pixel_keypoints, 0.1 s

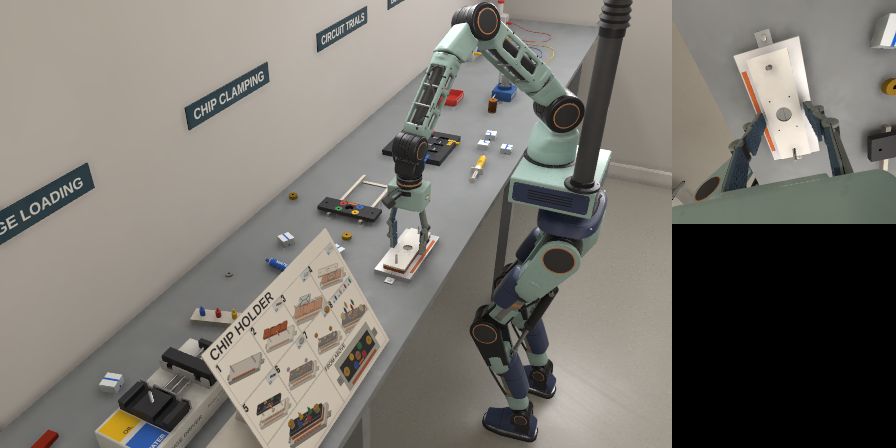R 190 50 1677, 5 83 55, -88 -23 41, 68. Base. Camera 1011, -4 -84 -55

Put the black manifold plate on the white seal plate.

R568448493585512494550502493 B500500500
